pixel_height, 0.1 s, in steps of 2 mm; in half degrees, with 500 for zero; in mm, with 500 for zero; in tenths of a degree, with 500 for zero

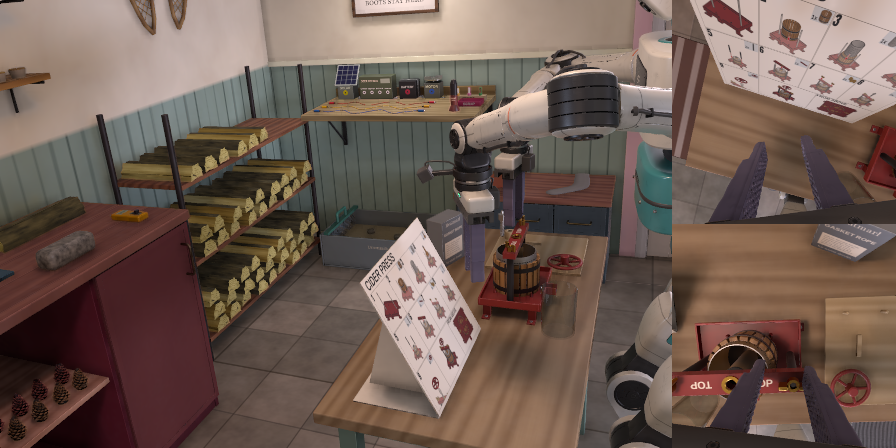R 373 606 1494, 0 100 0, 57 1 83, 45. L 209 559 1132, 0 100 0, -2 0 100, 41. Base. Camera 1445, -3 36 93, 100 9 0

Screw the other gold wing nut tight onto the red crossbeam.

R515216419500500499501 L473268443 B500500500
